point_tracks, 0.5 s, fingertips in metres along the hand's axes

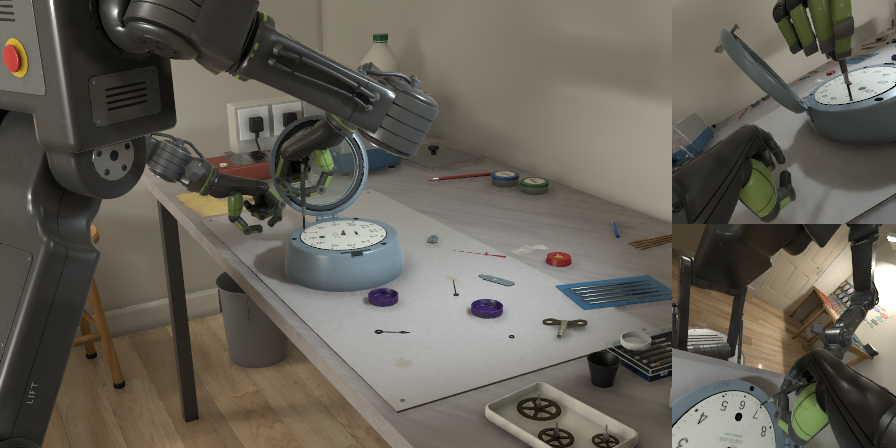R -60 -45 1441, -7 94 34, -100 -6 -4, 0, tips 17 35 107, 19 53 108, 7 45 63, -10 43 56, -22 41 51. L -130 13 1586, 40 89 22, -86 45 -23, 3, tips 17 -34 107, 18 -60 107, 6 -43 74, -10 -40 66, -21 -39 59. Base. Camera 554, -4 -94 -33
0: (304.0, 128.7, 1.400)
1: (305.9, 197.3, 1.441)
2: (294.2, 196.6, 1.440)
3 thumb: (0.017, 0.035, 0.107)
4 index: (0.019, 0.053, 0.108)
5 middle: (0.007, 0.045, 0.063)
6 ring: (-0.010, 0.043, 0.056)
7 little: (-0.022, 0.041, 0.051)
10: (239.2, 172.6, 1.560)
11: (261.0, 232.7, 1.584)
12: (271.6, 227.3, 1.589)
13 thumb: (0.017, -0.034, 0.107)
14 index: (0.018, -0.060, 0.107)
15 middle: (0.006, -0.043, 0.074)
16 ring: (-0.010, -0.040, 0.066)
17 little: (-0.021, -0.039, 0.059)
base: (0.000, 0.000, 0.000)

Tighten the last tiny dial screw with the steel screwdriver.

0: (302.0, 131.2, 1.392)
1: (305.7, 199.9, 1.435)
2: (299.2, 196.1, 1.449)
3 thumb: (0.019, 0.048, 0.100)
4 index: (0.022, 0.040, 0.100)
6 ring: (-0.011, 0.043, 0.056)
7 little: (-0.021, 0.041, 0.052)
10: (239.3, 172.6, 1.559)
11: (261.1, 232.6, 1.583)
12: (271.8, 227.1, 1.588)
15 middle: (0.006, -0.043, 0.073)
